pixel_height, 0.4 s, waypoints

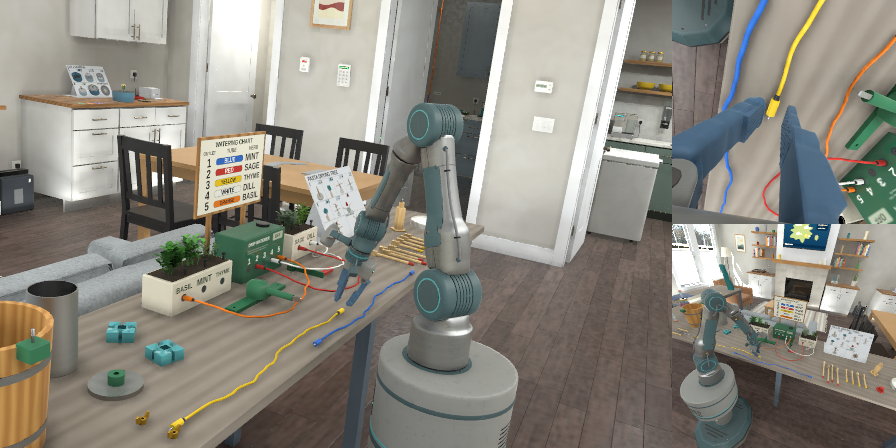R 87 687 1773, -24 96 16, -89 -28 35, 24. Base. Camera 743, 3 25 97, 99 -11 0

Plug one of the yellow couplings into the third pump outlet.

R339300045499502498500 B500500500
